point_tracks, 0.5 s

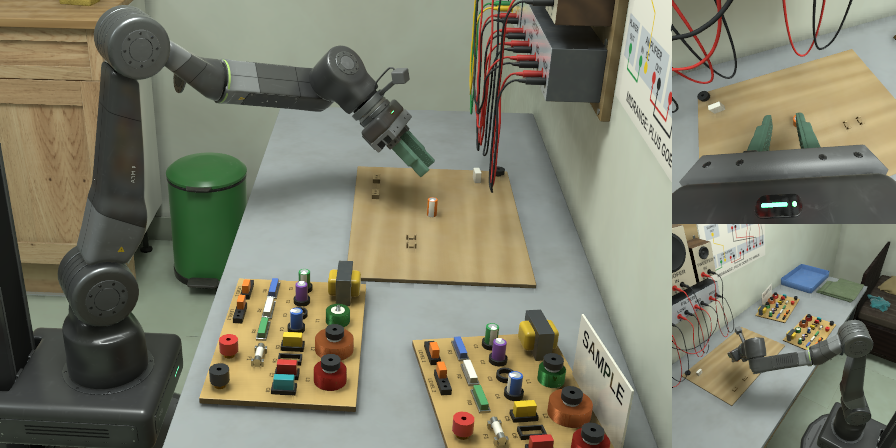R 157 -107 1612, 69 72 9, -32 42 -85, 33. Base. Camera 735, 1 -89 -46
0: (376.7, 114.3, 1.600)
1: (426.2, 157.9, 1.634)
2: (419.1, 168.8, 1.589)
base: (0.000, 0.000, 0.000)

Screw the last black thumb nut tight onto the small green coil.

0: (403.8, 113.6, 1.667)
1: (448.6, 137.3, 1.739)
2: (458.0, 147.6, 1.693)
